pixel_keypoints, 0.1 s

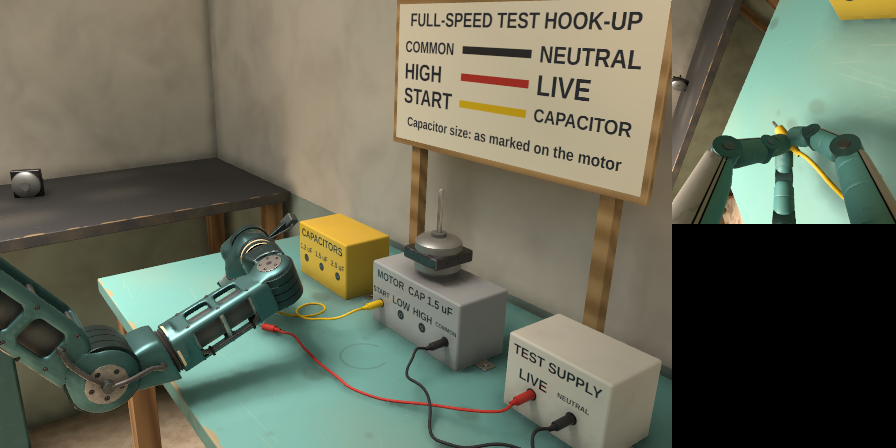R -175 87 1126, -30 30 91, 27 94 -22, 1, tips 0 -2 146, 11 6 151, -11 6 151. Base. Camera 1341, 0 -95 -32

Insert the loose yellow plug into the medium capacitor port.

R411541498414544506415556508t500501499i481491488m518491488 B500500500
